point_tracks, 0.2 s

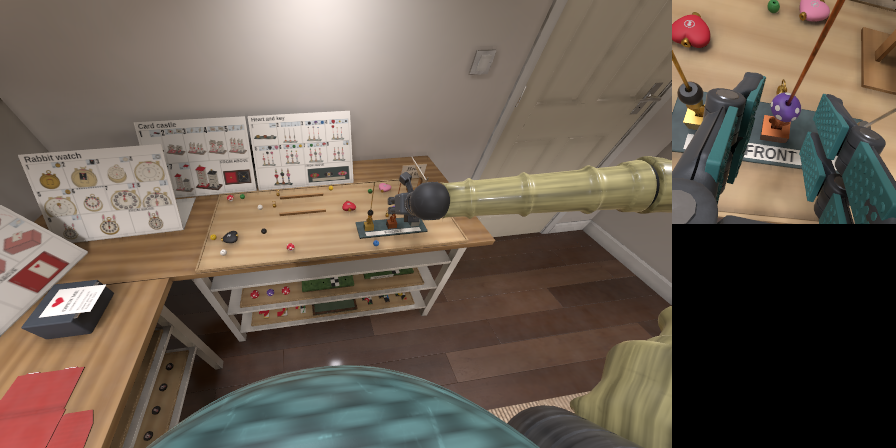R 199 -57 771, -4 -3 100, 100 -1 4, 38. Base. Head -7 45. Camera 652, 0 -71 -71
0: (411.4, 203.0, 0.651)
1: (388.8, 205.0, 0.769)
2: (406.9, 204.9, 0.772)
base: (0.000, 0.000, 0.000)
head: (-0.123, 0.786)

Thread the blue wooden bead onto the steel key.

0: (399.4, 210.3, 0.642)
1: (380.1, 212.4, 0.762)
2: (398.7, 212.9, 0.762)
base: (0.000, 0.000, -0.001)
